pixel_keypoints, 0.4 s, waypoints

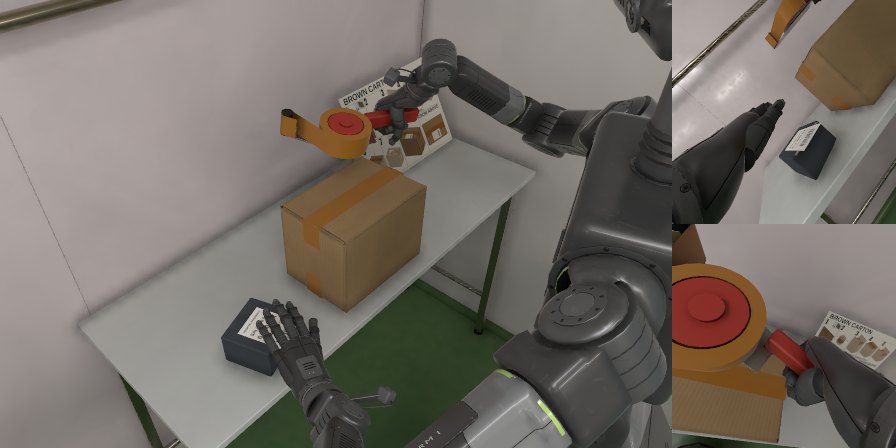R 112 -179 1220, -9 89 45, -56 -42 72, 0, tips -1 48 117, 20 35 81, 6 37 72, -9 32 68, -19 31 77. L -82 250 1011, -39 25 88, 24 96 -17, 29, tips 56 -104 75, 27 -143 97, 4 -153 102, -17 -141 102, -40 -123 85. Base. Camera 1705, -2 -77 -64

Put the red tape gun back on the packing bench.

R579312563565389541562387544t505516494i500497497m499499497r500500496l503498491 L486701520455717512448684505t500500500i500501500r499497496l500500500 B500500500
